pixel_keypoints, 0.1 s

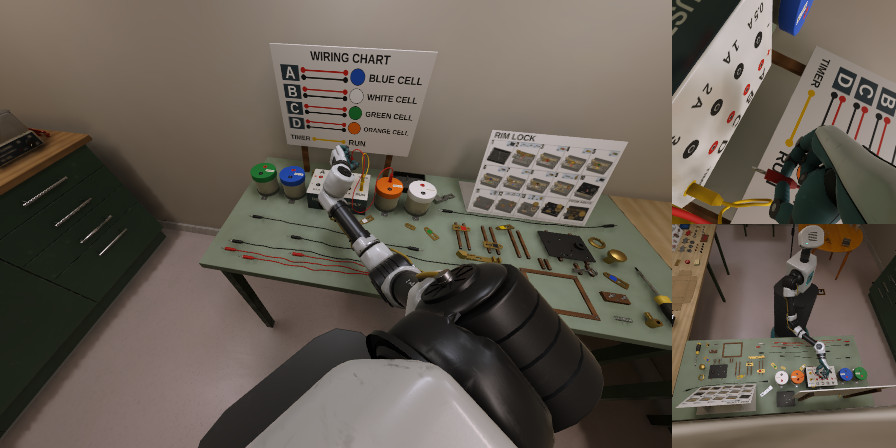R 63 -236 820, 68 -35 65, -71 -55 45, 0, tips 18 36 106, 19 56 108, 7 45 63, -10 42 56, -22 42 51. Base. Head -38 50. Camera 657, 0 -64 -77

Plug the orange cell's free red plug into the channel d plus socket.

R494411499518404499514401499t501516491i503485489m500500500r500500500l501499501 B500500500
